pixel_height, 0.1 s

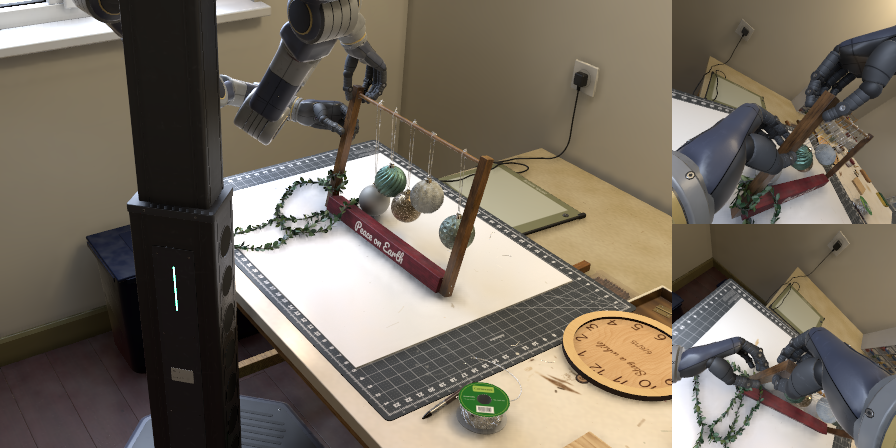R 67 741 1834, -19 97 -13, 80 23 56, 19, tips 15 30 124, 21 63 125, 4 63 125, -12 63 122, -28 65 109. L 49 823 1830, 52 18 -84, -85 0 -52, 18, tips 16 -28 125, 21 -62 126, 4 -60 125, -12 -59 121, -27 -57 109. Camera 1088, 1 51 86, 100 -3 0

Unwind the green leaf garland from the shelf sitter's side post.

R355094347500500500489t501515496i500493498m500497499r500496500l500496500 L346128264500500500485t498496500i500504499m500500500r500499500l500500500
